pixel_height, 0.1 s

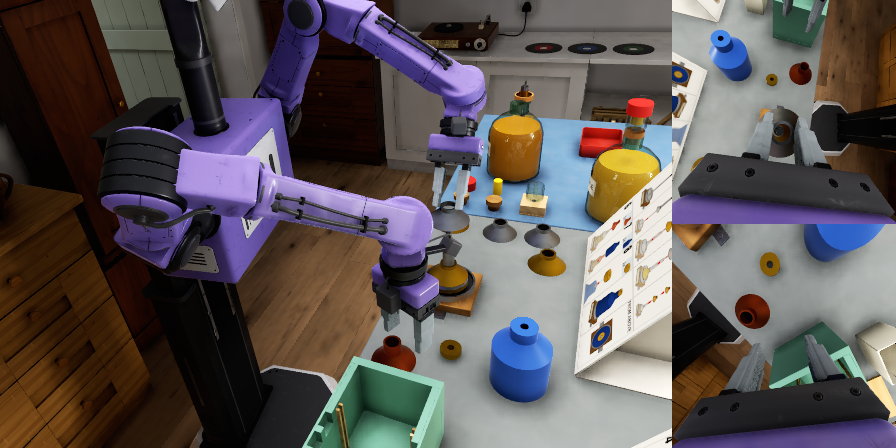R 46 619 601, 0 100 0, 65 0 -76, 57. L 154 537 846, -22 84 -50, -92 -1 39, 31. Base. Camera 768, -6 55 83, 99 11 0

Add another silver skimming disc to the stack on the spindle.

R406331149 L448206221500500500490 B500500500
